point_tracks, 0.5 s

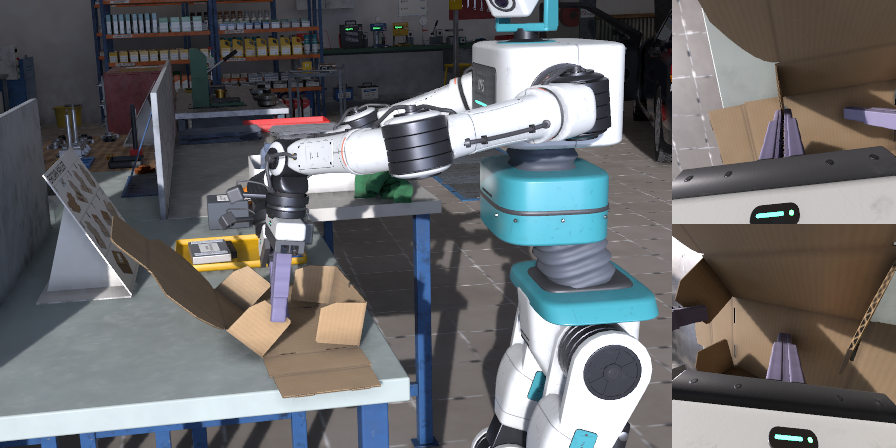R -97 174 1663, 13 95 -29, -14 31 94, 0. L -96 148 1514, -9 98 20, -20 -21 96, 3. Base. Camera 1355, -4 -97 -22
0: (274.3, 255.7, 1.698)
1: (281.9, 317.9, 1.654)
2: (281.0, 320.2, 1.672)
10: (282.6, 241.8, 1.490)
11: (275.8, 310.3, 1.525)
12: (277.7, 314.6, 1.502)
base: (0.000, 0.000, 0.000)

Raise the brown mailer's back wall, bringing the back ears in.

0: (274.3, 260.2, 1.700)
1: (281.7, 322.6, 1.656)
2: (280.8, 324.8, 1.675)
10: (300.4, 257.6, 1.503)
11: (294.9, 325.0, 1.539)
12: (297.0, 329.7, 1.515)
